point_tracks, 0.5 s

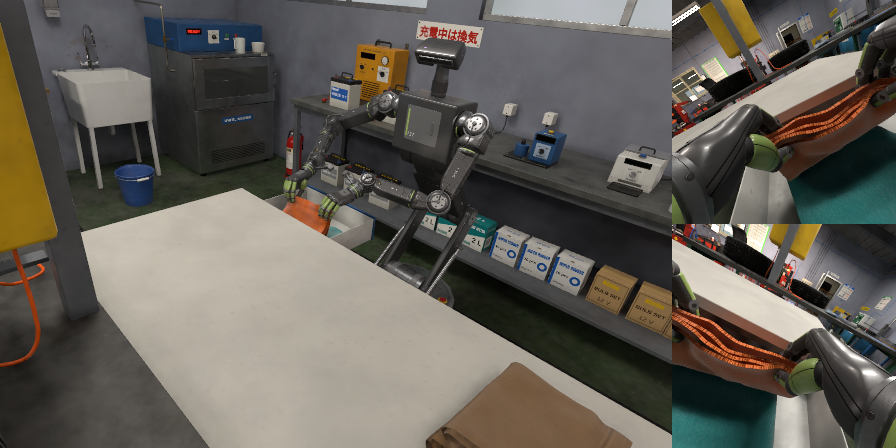R -174 -100 1746, -20 98 -3, -58 -14 -80, 4, tips 17 38 124, 22 58 126, 6 56 125, -13 51 122, -28 51 109. L -50 -38 1662, -56 80 24, 57 16 80, 4, tips 17 -39 123, 21 -59 126, 4 -58 125, -13 -52 122, -27 -53 109. Base. Camera 1549, 8 -88 -47
0: (299.2, 171.1, 1.750)
1: (295.3, 199.6, 1.756)
2: (291.5, 198.5, 1.737)
3: (0.017, 0.038, 0.124)
4: (0.022, 0.058, 0.126)
5: (0.006, 0.056, 0.125)
6: (-0.013, 0.051, 0.122)
7: (-0.028, 0.051, 0.109)
10: (339.4, 189.0, 1.633)
11: (324.3, 214.1, 1.672)
12: (320.8, 213.0, 1.653)
13: (0.017, -0.039, 0.123)
14: (0.021, -0.059, 0.126)
15: (0.004, -0.058, 0.125)
16: (-0.013, -0.052, 0.122)
17: (-0.027, -0.053, 0.109)
base: (0.000, 0.000, 0.000)

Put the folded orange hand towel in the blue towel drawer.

0: (301.9, 174.6, 1.769)
1: (298.6, 202.8, 1.778)
2: (295.4, 202.2, 1.763)
3: (0.021, 0.080, 0.099)
4: (0.019, 0.031, 0.113)
5: (0.005, 0.043, 0.118)
6: (-0.013, 0.050, 0.122)
10: (341.8, 192.1, 1.652)
11: (327.4, 216.9, 1.694)
12: (324.4, 216.2, 1.678)
13: (0.021, -0.079, 0.099)
14: (0.020, -0.034, 0.113)
15: (0.005, -0.044, 0.119)
16: (-0.013, -0.051, 0.122)
